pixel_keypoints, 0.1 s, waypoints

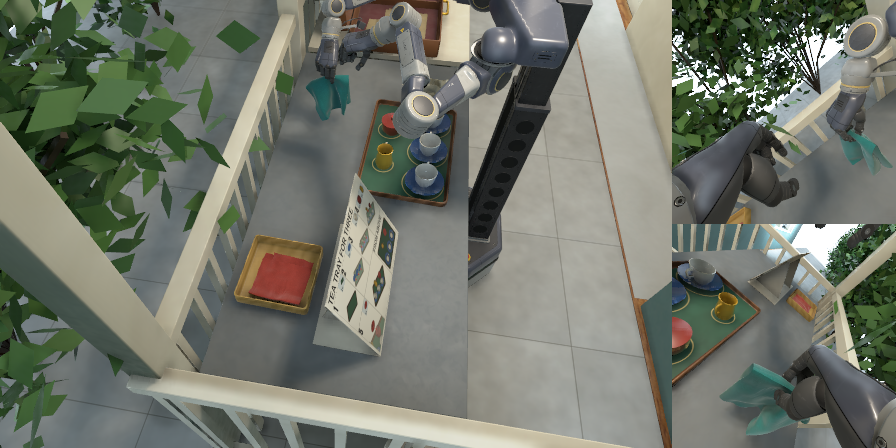R -14 -520 1677, 0 58 81, -16 80 -57, 0, tips 16 39 123, 17 54 124, 7 45 63, -10 43 56, -22 42 51. L 44 -495 1439, -19 52 83, 95 31 3, 22, tips 15 -21 124, 15 -72 126, 6 -44 74, -10 -40 66, -21 -39 59. Base. Camera 1270, 0 -57 -82

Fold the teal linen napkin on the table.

R495239501496279502495287499t500505498i500496498m500499501r500500500l500500500 L522209501t500499500i500500500m500500499r500500500l500500500 B501507500
